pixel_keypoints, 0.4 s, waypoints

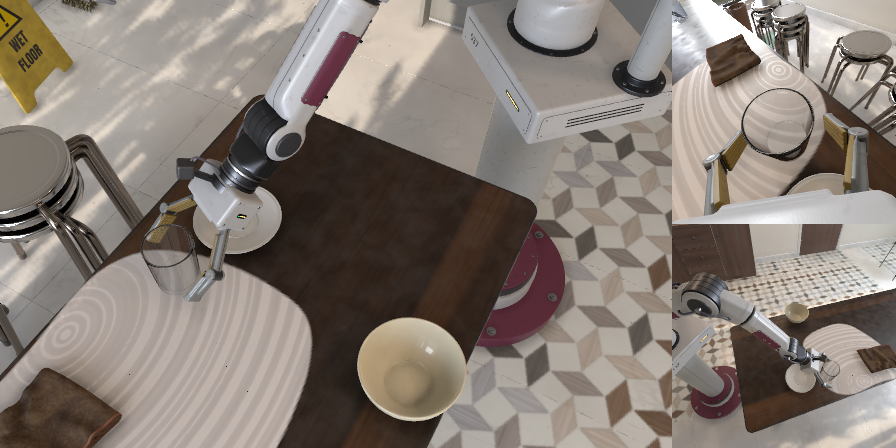R -258 66 1036, -61 74 29, -57 -66 48, 124. Camera 913, 0 -59 -81

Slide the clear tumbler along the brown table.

R379477500352596510322528491
